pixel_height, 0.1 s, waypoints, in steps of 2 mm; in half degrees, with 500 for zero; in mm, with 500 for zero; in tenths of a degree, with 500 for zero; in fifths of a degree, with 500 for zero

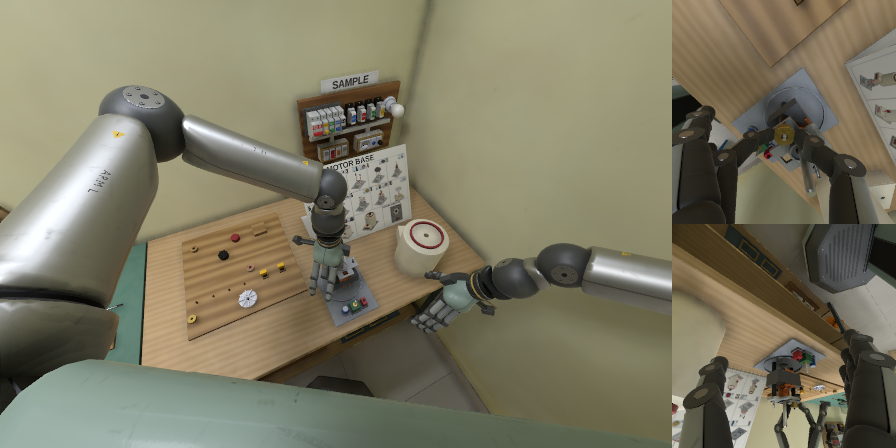R 244 626 243, -44 88 17, -36 -1 -93, 126, tips 0 -75 145, 23 74 147, 0 74 147, -23 74 146. L -18 615 330, -1 100 0, 30 0 96, 19, tips 0 20 144, 23 -82 143, 0 -17 146, -23 -86 142. Base. Head 7 51. Camera 1572, 0 78 63, 100 0 0

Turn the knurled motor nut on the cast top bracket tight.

R425298473500500500500t500500500i500500500m500501500r500499500 L329267479500467500501t500501500i500496498m500500499r500501500 B500500500 E499500
